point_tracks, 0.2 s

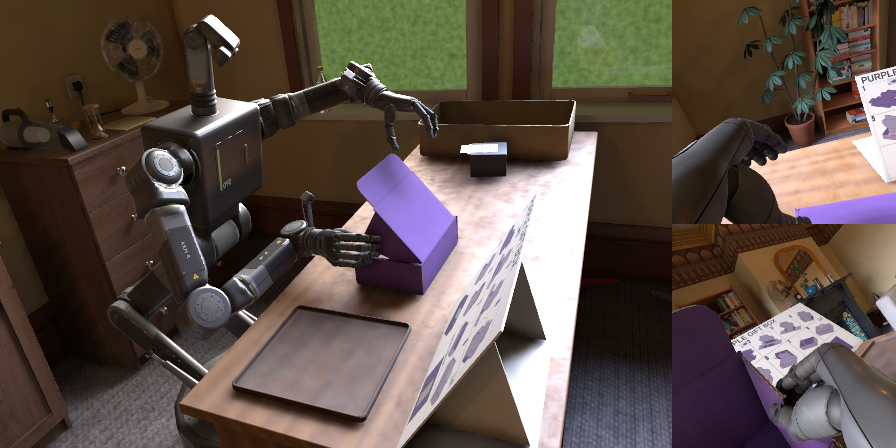R 83 37 1179, 99 3 -16, -16 9 -98, 0, tips 16 41 124, 22 57 127, 5 52 123, -12 52 120, -27 51 109. L 178 -198 1271, 25 96 -11, -87 27 41, 73, tips 15 -3 124, 21 -91 126, 4 -91 125, -12 -91 122, -27 -92 108. Base. Camera 1446, -12 -89 -43
0: (318.9, 238.1, 1.199)
1: (373.6, 239.7, 1.189)
2: (372.7, 240.8, 1.170)
3: (0.016, 0.041, 0.124)
4: (0.022, 0.057, 0.127)
5: (0.005, 0.052, 0.123)
6: (-0.012, 0.052, 0.120)
7: (-0.027, 0.051, 0.109)
10: (398.0, 90.5, 1.284)
11: (393.1, 145.1, 1.290)
12: (430.0, 131.9, 1.252)
13: (0.015, -0.003, 0.124)
14: (0.021, -0.091, 0.126)
15: (0.004, -0.091, 0.125)
16: (-0.012, -0.091, 0.122)
17: (-0.027, -0.092, 0.108)
base: (0.000, 0.000, 0.000)

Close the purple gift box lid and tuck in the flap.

0: (319.6, 238.8, 1.200)
1: (374.2, 241.0, 1.193)
2: (373.5, 242.0, 1.173)
3: (0.016, 0.069, 0.109)
4: (0.019, 0.029, 0.113)
5: (0.005, 0.048, 0.121)
6: (-0.012, 0.051, 0.120)
7: (-0.027, 0.052, 0.109)
10: (397.6, 93.3, 1.214)
11: (387.0, 150.0, 1.249)
12: (425.4, 143.2, 1.204)
13: (0.015, -0.002, 0.124)
17: (-0.027, -0.093, 0.108)
